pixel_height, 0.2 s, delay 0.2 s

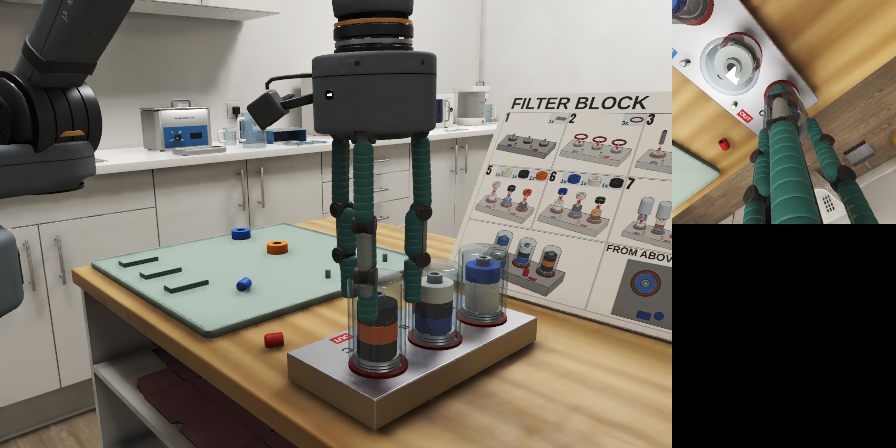R 32 166 468, 1 100 -1, 69 -1 -72, 50. Base. Camera 267, 0 22 98, 100 2 0

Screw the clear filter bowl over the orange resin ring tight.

R376289101501600499494
